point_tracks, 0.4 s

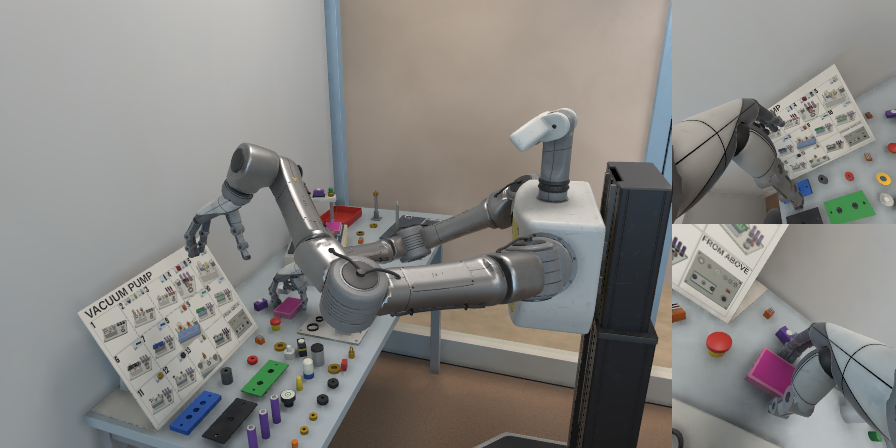R -135 236 1568, 6 93 36, -91 -10 40, 68, tips 12 9 134, 26 93 135, 7 93 135, -11 43 71. L -251 59 1180, 5 93 36, 95 7 -31, 104, tips 9 10 133, 25 -112 135, 6 -113 135, -11 -113 131. Base. Camera 1583, -5 -93 -36
0: (285.3, 266.4, 1.525)
1: (302.3, 305.5, 1.550)
2: (276.0, 300.7, 1.586)
3: (0.012, 0.009, 0.134)
4: (0.026, 0.093, 0.135)
5: (0.007, 0.093, 0.135)
6: (-0.011, 0.043, 0.071)
10: (214.4, 198.5, 1.137)
11: (246.8, 252.1, 1.161)
12: (197.5, 247.6, 1.199)
13: (0.009, 0.010, 0.133)
14: (0.025, -0.112, 0.135)
15: (0.006, -0.113, 0.135)
16: (-0.011, -0.113, 0.131)
base: (0.000, 0.000, 0.000)

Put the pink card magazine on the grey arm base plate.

0: (285.4, 266.7, 1.525)
1: (301.0, 305.6, 1.553)
2: (277.3, 301.2, 1.585)
3: (0.013, 0.013, 0.134)
4: (0.026, 0.088, 0.135)
5: (0.007, 0.088, 0.135)
10: (214.5, 198.6, 1.137)
11: (246.8, 252.2, 1.161)
12: (197.5, 247.6, 1.199)
